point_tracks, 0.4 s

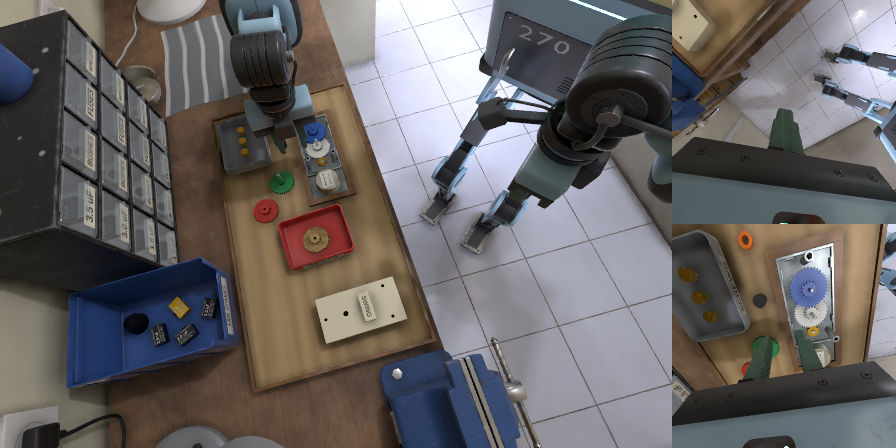R -87 -161 672, 9 35 93, 96 -27 1, 33. L 259 -46 470, 9 35 93, 58 -78 23, 0. Base. Camera 1532, -9 -34 -93
0: (276.2, 101.4, 0.560)
1: (278.6, 146.3, 0.671)
2: (304.3, 139.1, 0.672)
10: (566.7, 140.5, 0.358)
11: (522.9, 184.8, 0.472)
12: (516.4, 195.6, 0.468)
base: (0.000, 0.000, 0.000)

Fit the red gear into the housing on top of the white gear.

0: (247.8, 142.5, 0.538)
1: (254.9, 182.0, 0.649)
2: (281.5, 174.6, 0.650)
10: (567.0, 140.0, 0.358)
11: (523.2, 184.4, 0.472)
12: (516.6, 195.3, 0.467)
